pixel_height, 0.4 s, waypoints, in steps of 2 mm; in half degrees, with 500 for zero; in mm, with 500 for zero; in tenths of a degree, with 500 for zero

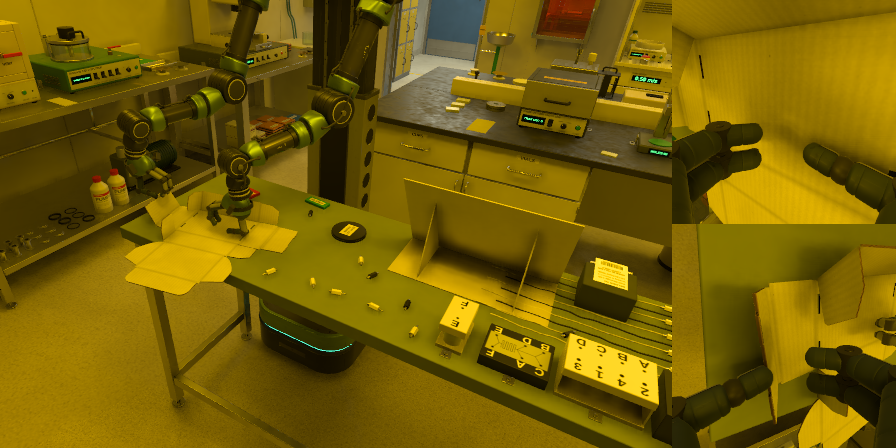R -524 695 1261, 46 87 -16, 83 -49 -27, 25, tips 0 -17 126, 12 25 130, -12 25 130. L -319 745 1170, -51 84 19, 78 54 -33, 31, tips 0 23 126, 12 -25 130, -12 -25 130. Base. Camera 1608, 2 52 85, 100 -4 0

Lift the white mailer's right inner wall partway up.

R161198455500500498507t500492504i500500500m500500500 L224231422503500502524t500525509i500500500m500500500 B500499500
